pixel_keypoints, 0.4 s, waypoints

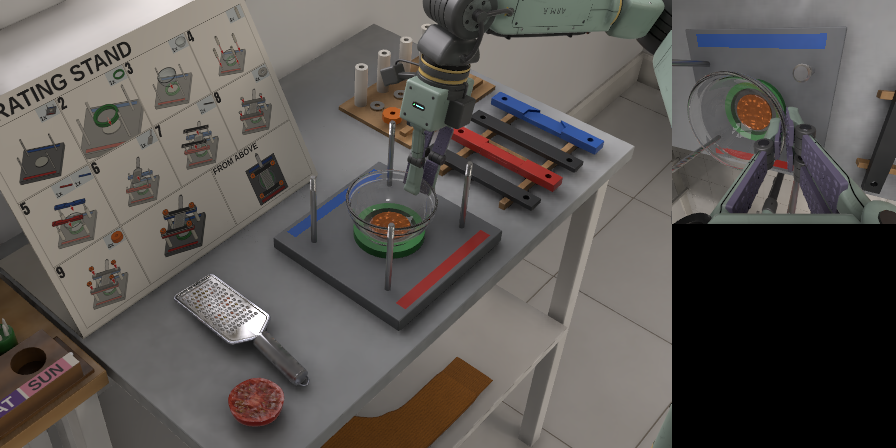R 109 -59 1240, -16 84 52, 62 -33 72, 4. Base. Camera 882, 0 -73 -68

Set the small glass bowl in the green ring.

R599312500570441492590425507 B500500500
